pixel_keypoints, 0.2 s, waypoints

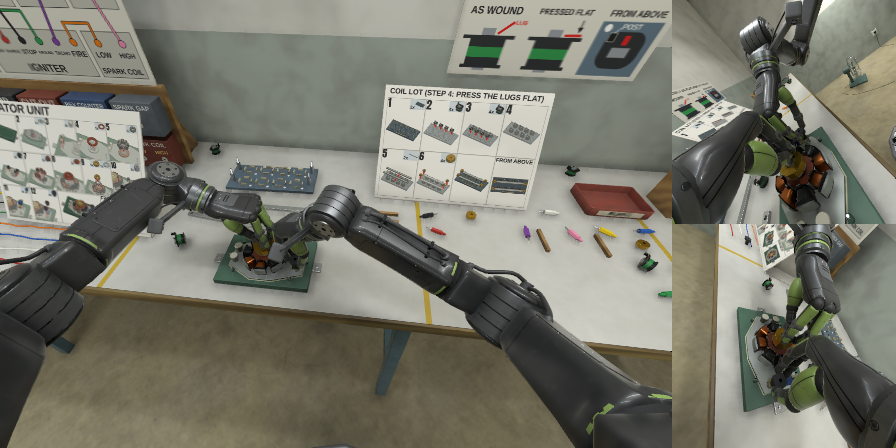R -91 71 641, -1 69 72, -73 -50 47, 18, tips 15 27 124, 24 59 126, 6 60 125, -10 43 56, -22 42 51. L -155 38 648, 42 67 61, -90 22 38, 0, tips 16 -47 122, 24 -51 126, 6 -48 124, -10 -43 56, -22 -42 51. Base. Head -6 46. Camera 1375, 0 -70 -72

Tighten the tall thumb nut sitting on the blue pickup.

R451489500460554504454543496t502513497i499494498m500492497r500500500l500500500 L394467504425527503432524504t501493497i498507497m500502498r500500500l500500500 B500500500 E500500
